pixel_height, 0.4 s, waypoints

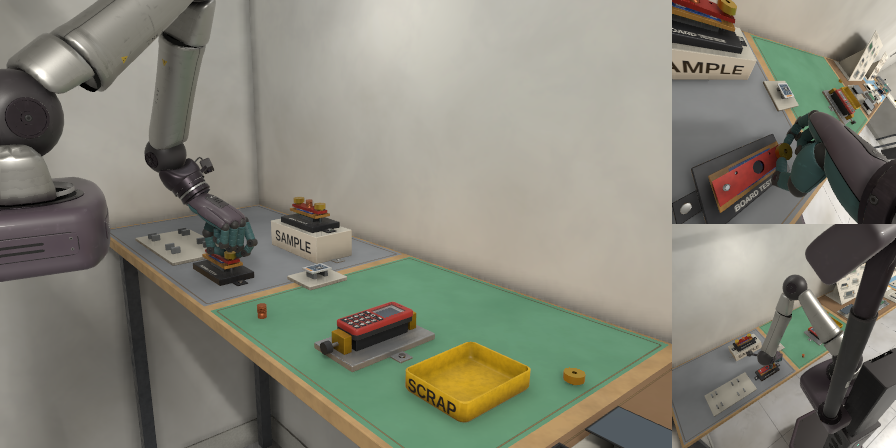R -211 337 1033, 1 100 1, 96 -1 -29, 11, tips 17 28 107, 18 63 109, 7 45 63, -10 42 57, -22 42 51. Base. Camera 379, 0 25 97, 100 1 0

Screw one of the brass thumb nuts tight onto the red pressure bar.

R228258041499621501489t501507497i501491496m500500500r500500500l501499501 B500500500
